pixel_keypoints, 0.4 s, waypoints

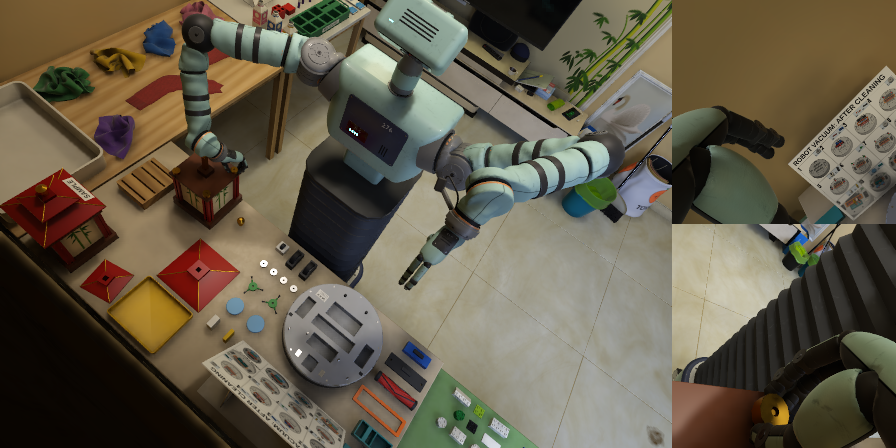R -346 -185 1344, -21 48 85, 93 -16 33, 18, tips 13 23 104, 20 55 105, 5 54 106. L 163 83 797, -22 49 84, 59 -62 52, 81, tips 13 10 103, 18 -89 104, 3 -90 105. Base. Camera 1320, 22 -48 -85

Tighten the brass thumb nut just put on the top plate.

R398383501395416506402421496t500510497i499496498m500493498 L606519500591535500567585500 B500500500
